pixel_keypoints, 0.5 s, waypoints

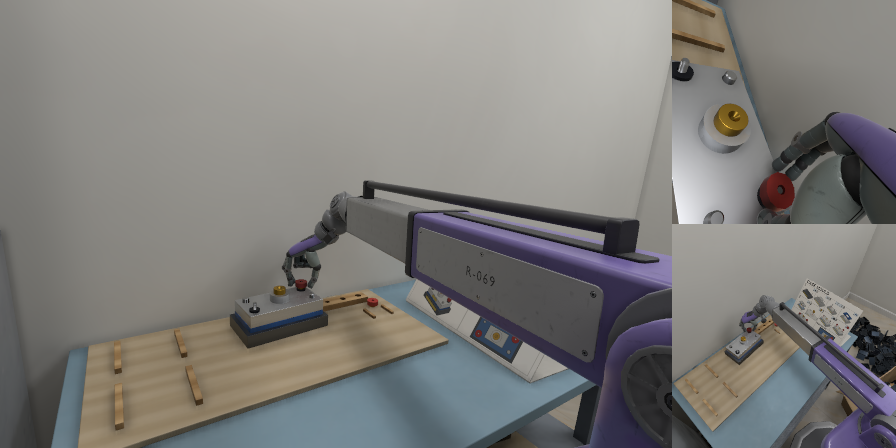R -91 150 970, -3 97 23, -96 -9 27, 36, tips 15 22 122, 24 73 123, 6 74 123, -9 31 78, -18 32 69. Base. Camera 473, 4 -97 -23

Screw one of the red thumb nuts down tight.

R466518501476583518452585483t500500500i500500500m500500500r500500500l500501501 B500500500
